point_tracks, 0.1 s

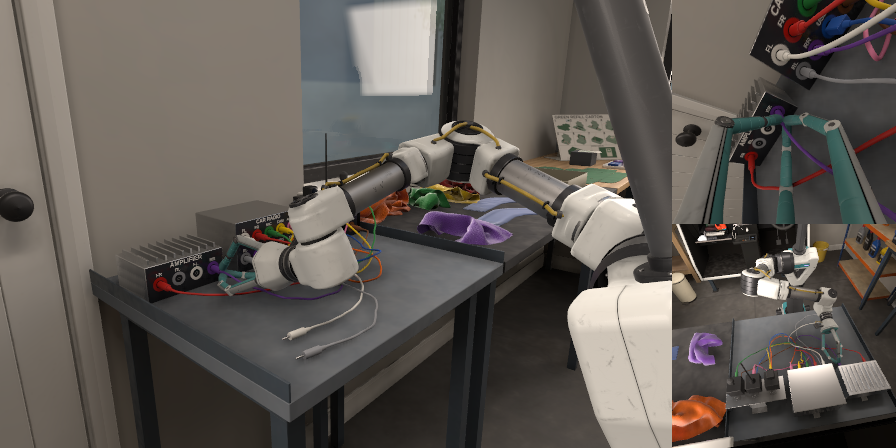R -220 95 903, -72 14 68, 24 97 5, 0, tips 0 -9 197, 3 3 199, -2 6 199. Base. Camera 357, 0 -97 -26
0: (260.4, 266.7, 0.821)
1: (222.4, 266.2, 0.903)
2: (224.9, 276.1, 0.904)
3: (0.000, -0.009, 0.197)
4: (0.003, 0.003, 0.199)
5: (-0.002, 0.006, 0.199)
base: (0.000, 0.000, 0.000)

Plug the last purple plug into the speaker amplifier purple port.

0: (256.9, 265.5, 0.831)
1: (218.6, 261.0, 0.913)
2: (223.5, 279.6, 0.915)
3: (0.000, 0.005, 0.193)
4: (-0.018, -0.011, 0.188)
5: (0.017, -0.010, 0.188)
